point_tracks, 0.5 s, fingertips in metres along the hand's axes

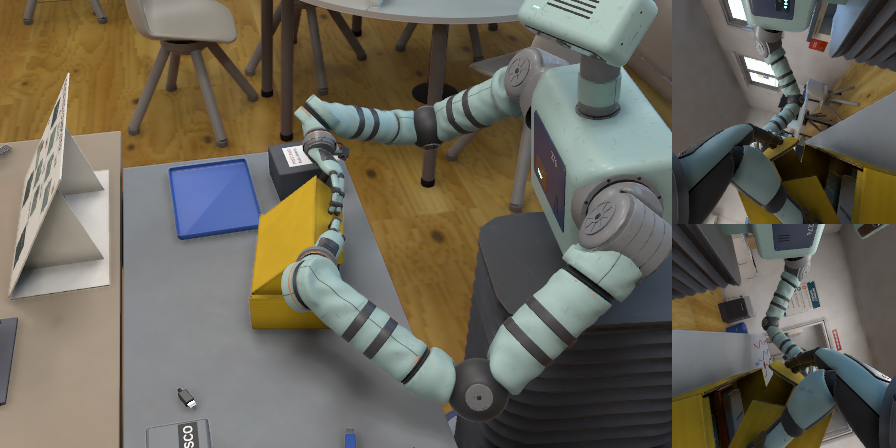R -25 -28 1495, -24 97 -2, 45 9 -89, 81, tips 12 -16 101, 18 92 102, 3 95 103. L -25 55 1388, -24 23 94, -44 84 -32, 81, tips 13 15 100, 18 -91 103, 4 -95 103. Base. Camera 1025, 0 -79 -61
0: (336.9, 145.8, 1.498)
1: (310.3, 205.9, 1.540)
2: (333.5, 209.8, 1.450)
3 thumb: (0.012, -0.016, 0.101)
4 index: (0.018, 0.092, 0.102)
5 middle: (0.003, 0.095, 0.103)
10: (337.7, 240.6, 1.275)
11: (307.4, 279.7, 1.372)
12: (333.4, 230.5, 1.404)
13 thumb: (0.013, 0.015, 0.100)
14 index: (0.018, -0.091, 0.103)
15 middle: (0.004, -0.095, 0.103)
base: (0.000, 0.000, 0.000)

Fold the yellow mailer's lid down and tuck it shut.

0: (336.2, 137.6, 1.492)
1: (309.9, 197.8, 1.537)
2: (332.2, 202.2, 1.447)
3 thumb: (0.012, -0.017, 0.101)
5 middle: (0.003, 0.096, 0.103)
10: (340.5, 239.2, 1.275)
11: (308.8, 280.0, 1.369)
12: (333.5, 230.6, 1.404)
13 thumb: (0.012, 0.018, 0.099)
14 index: (0.018, -0.097, 0.100)
15 middle: (0.003, -0.094, 0.101)
